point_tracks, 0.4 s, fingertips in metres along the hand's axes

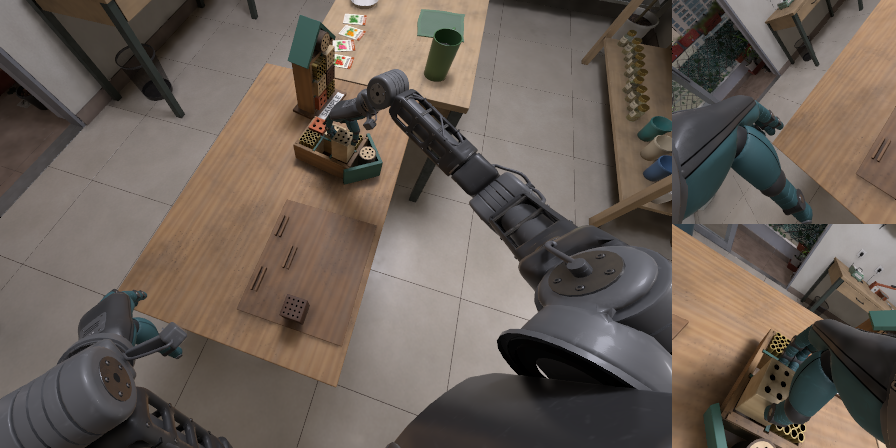R 19 -256 828, 0 42 91, -88 -43 20, 49, tips 15 11 124, 24 75 126, 6 75 125, -10 43 56. L -290 160 451, 0 42 91, 71 64 -29, 96, tips 15 12 123, 21 -106 124, 4 -106 125, -13 -107 122. Base. Camera 795, 0 -42 -91
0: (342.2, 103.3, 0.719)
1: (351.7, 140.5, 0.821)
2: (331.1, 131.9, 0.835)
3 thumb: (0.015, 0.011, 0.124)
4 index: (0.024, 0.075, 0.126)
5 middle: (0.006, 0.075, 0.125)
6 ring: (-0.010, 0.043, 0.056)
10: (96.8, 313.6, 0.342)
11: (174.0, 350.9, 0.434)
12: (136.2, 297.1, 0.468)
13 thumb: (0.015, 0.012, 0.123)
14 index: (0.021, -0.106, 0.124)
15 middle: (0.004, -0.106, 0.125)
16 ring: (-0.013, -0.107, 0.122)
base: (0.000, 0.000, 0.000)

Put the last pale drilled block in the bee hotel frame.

0: (342.1, 105.9, 0.727)
1: (349.3, 141.4, 0.831)
2: (333.2, 134.7, 0.841)
3 thumb: (0.016, 0.028, 0.122)
4 index: (0.023, 0.066, 0.124)
5 middle: (0.006, 0.067, 0.123)
6 ring: (-0.010, 0.042, 0.056)
